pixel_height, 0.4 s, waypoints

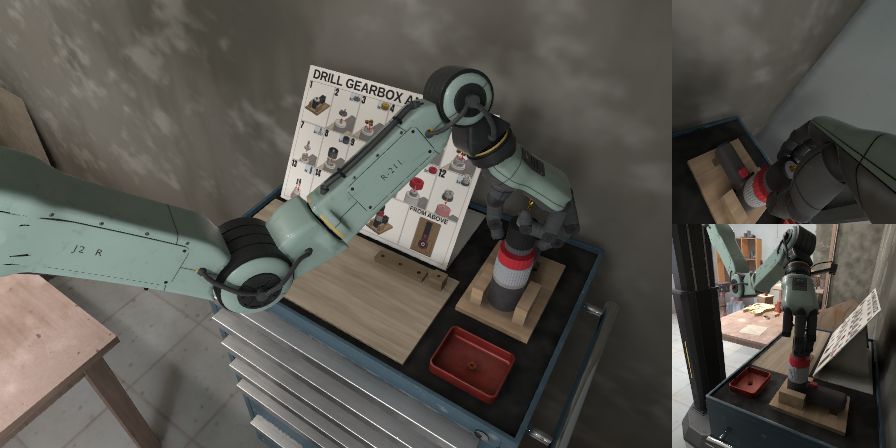R 260 531 550, 0 100 -1, 97 0 -24, 48, tips 19 22 149, 31 89 150, 8 89 150, -13 49 80. Base. Camera 711, -3 67 74, 100 5 0

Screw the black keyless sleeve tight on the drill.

R521231180501426500500t500500500i500500500m500500500r500500500 B500500500
